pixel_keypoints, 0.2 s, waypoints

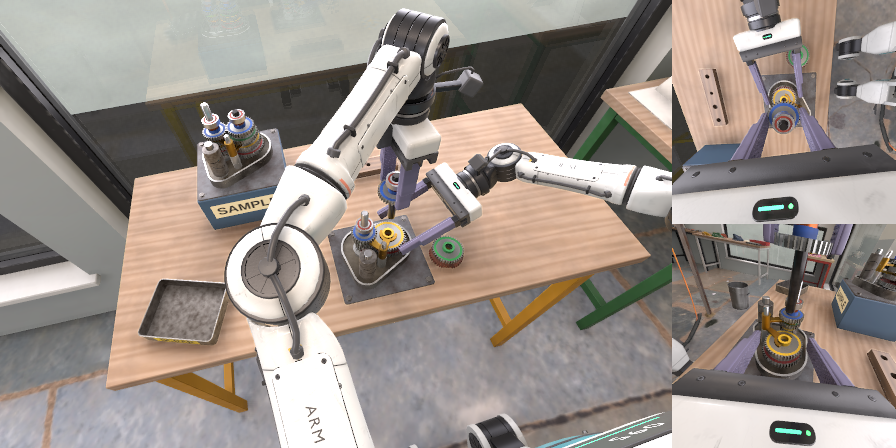R 123 13 731, -84 53 14, -39 -76 53, 87. L 104 -63 610, 6 55 83, 31 78 -54, 56. Base. Camera 684, -5 -56 -83

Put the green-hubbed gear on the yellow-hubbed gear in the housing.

R640468483598540490576479492 L565367497565466502550425493 B500500500
